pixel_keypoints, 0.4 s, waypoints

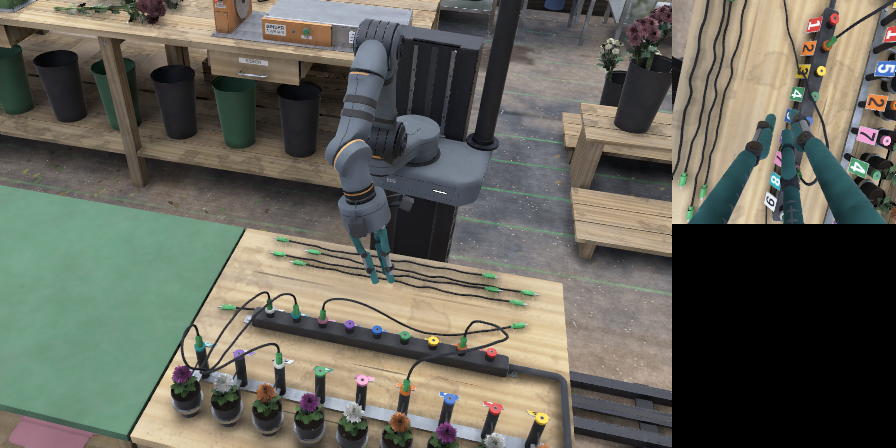R 104 111 1311, 27 84 47, 66 20 -72, 26. Base. Camera 1861, 2 -78 -63

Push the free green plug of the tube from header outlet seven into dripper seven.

R567523489581571501590587498 B500500500
